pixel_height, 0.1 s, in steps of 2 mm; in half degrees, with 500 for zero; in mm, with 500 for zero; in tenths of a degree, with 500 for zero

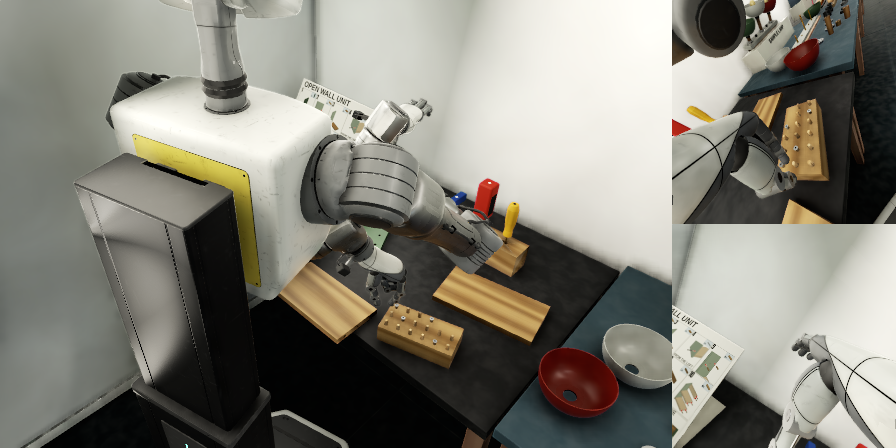R 182 677 1266, 8 89 45, 56 -41 72, 104, tips 6 -36 117, 25 138 116, 7 138 116, -12 139 112. L 118 892 860, -2 100 0, -100 -2 0, 6, tips 16 -35 135, 17 -66 135, 7 -47 80, -11 -44 71. Base. Camera 1736, 0 61 79, 100 0 0

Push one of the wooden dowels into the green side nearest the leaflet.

R401135529500500500500t500499499i500500500m500499501 L389300423499499499500t500500500i500500500m500500500r500500500 B500500500
